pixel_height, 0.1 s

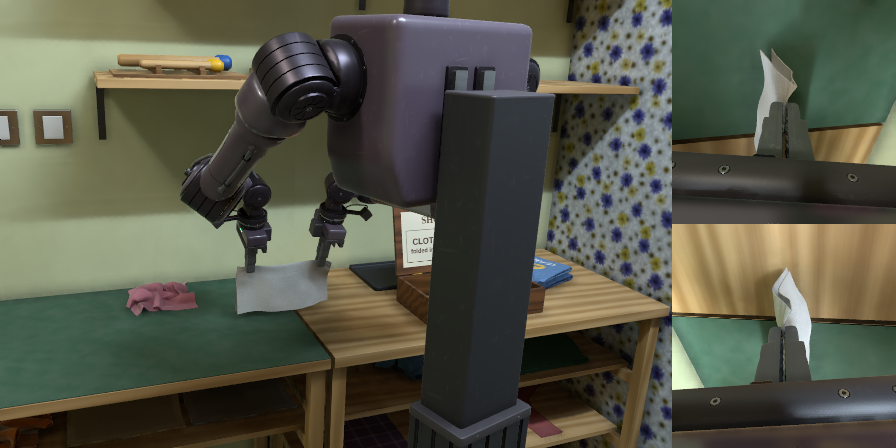R -20 523 1527, -19 96 20, 35 26 -90, 2. L -189 522 1460, -7 96 27, -36 -27 89, 2. Base. Camera 662, 1 27 96, 100 -4 0

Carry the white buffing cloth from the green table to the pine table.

R319260138500500500498 L249265140500500500503 B481448501
